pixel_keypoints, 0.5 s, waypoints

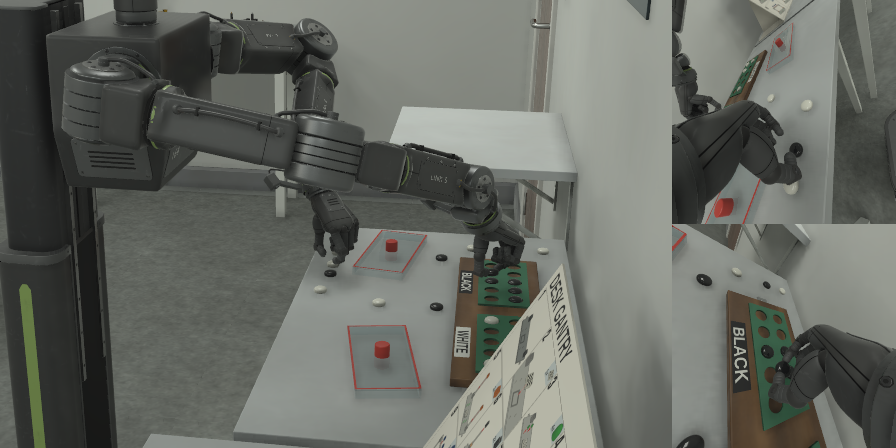R 255 84 1663, -2 94 33, 75 -21 63, 9, tips 15 24 91, 15 52 92, 6 38 53, -8 35 48, -18 35 43. L -10 64 1759, -1 94 33, -53 -29 80, 17, tips 14 -19 91, 14 -59 92, 5 -37 62, -8 -34 55, -18 -33 50. Base. Camera 1456, 1 -94 -33

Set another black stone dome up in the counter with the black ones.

R660476501651582502659578499t500505497i501493497m500500500r500500500l500499501 L494455500487548501500560499t500500500i500500500m500500500r500500499l501500500 B500500500
